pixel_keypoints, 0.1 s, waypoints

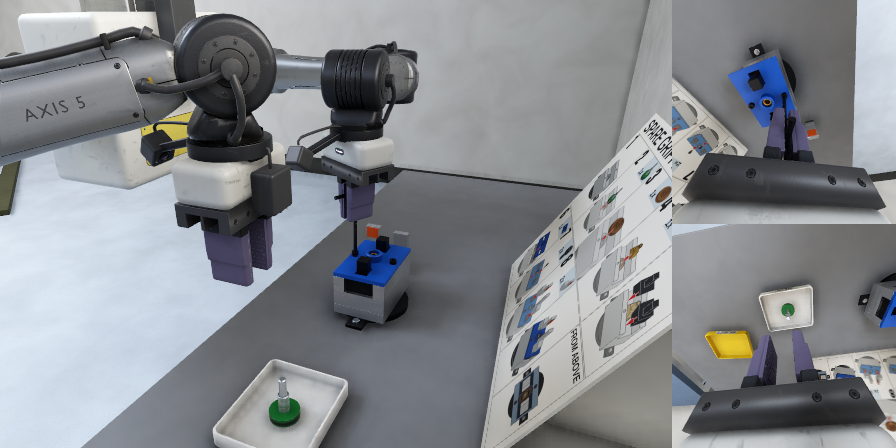R -86 34 437, 1 92 40, 40 -37 84, 22. L 29 -21 659, 2 91 40, -56 -33 76, 5. Base. Camera 390, -2 -92 -40

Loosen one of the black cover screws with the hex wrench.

R393363502393570503419540503 L519340495517465494522473496 B500500500
